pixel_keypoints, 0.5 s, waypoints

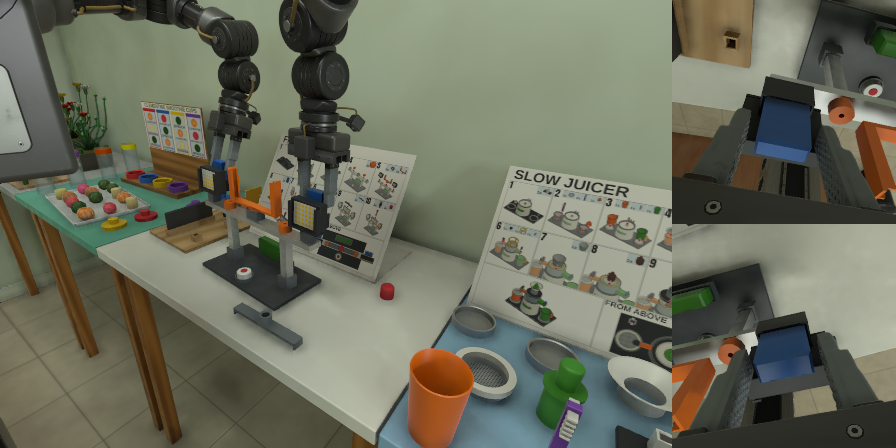R -36 -52 649, -5 92 38, 76 28 -59, 52. L -277 -145 839, -24 96 15, 76 28 -58, 52. Base. Camera 448, 2 -91 -41

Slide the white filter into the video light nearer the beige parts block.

R486317449472417457496429449 L395305498395383498377377498 B500500500
